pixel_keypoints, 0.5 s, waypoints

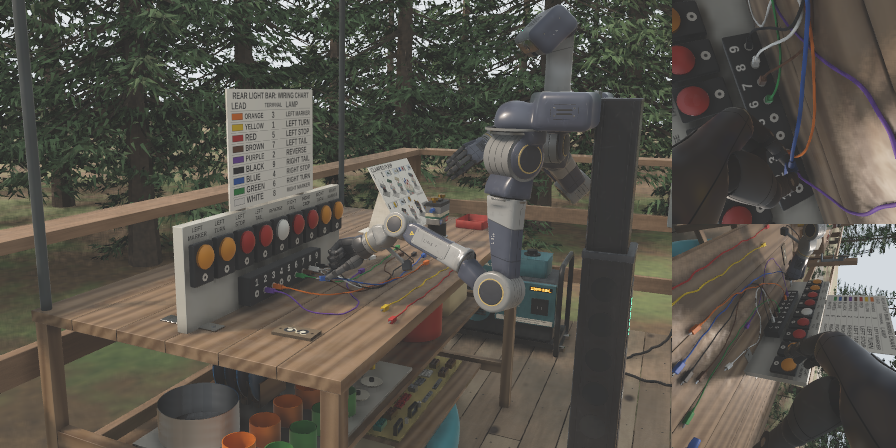R 407 -169 2154, -63 62 46, -46 18 -87, 96, tips 15 -12 123, 21 106 124, 4 106 125, -13 107 122, -28 104 102. L -19 137 1691, -78 60 -18, 26 5 -96, 1, tips 15 -36 124, 16 -58 125, 7 -45 63, -10 -42 56, -22 -41 51. Base. Camera 556, 0 -98 -20

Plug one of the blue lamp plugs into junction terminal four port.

R646387500625421500615426500t500500500i500500500r500500500 L508540499471576526472575521t501485495i502515494m500500500r500500500l501500500 B500500500
